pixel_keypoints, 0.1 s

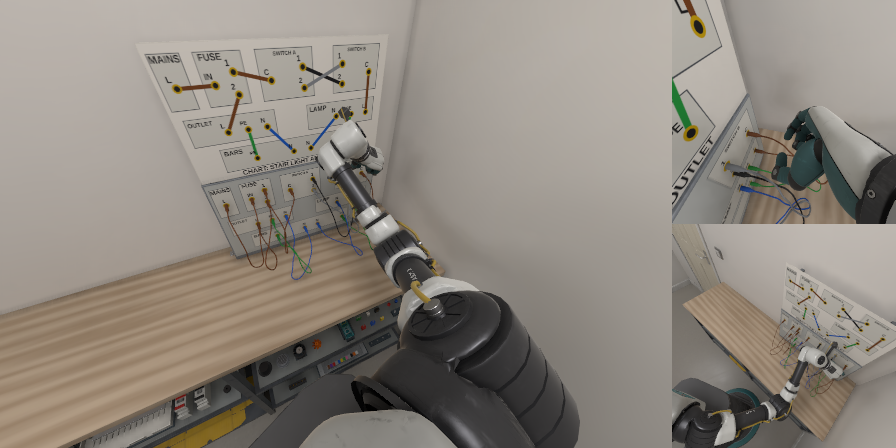R 93 -195 773, -19 26 95, 95 -19 25, 11, tips 17 28 106, 18 66 108, 6 43 73, -10 41 63, -21 39 58. Base. Head -44 43. Camera 750, 0 -73 -68

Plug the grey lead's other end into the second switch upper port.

R551377439534410449539409447t500499500i500500500m500500500r500500501l500500502 B500500500
